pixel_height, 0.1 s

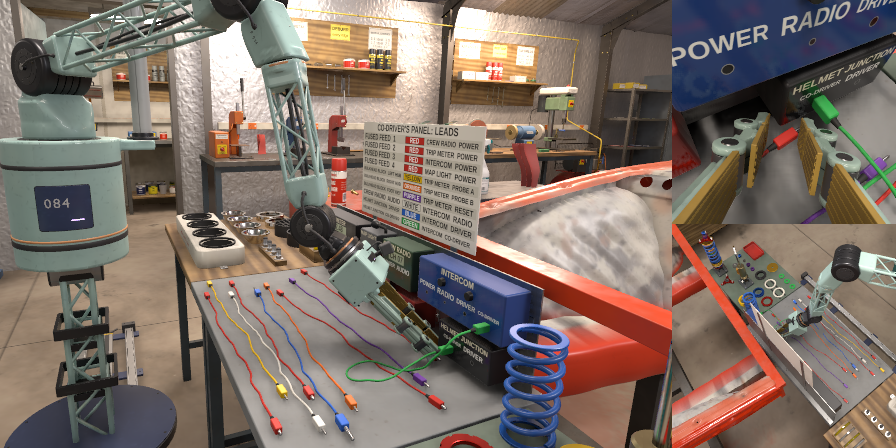R 196 453 883, 70 69 -15, -21 0 -98, 34. Camera 483, 0 23 97, 100 -1 0

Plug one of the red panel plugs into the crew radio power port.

R428343029501500500466
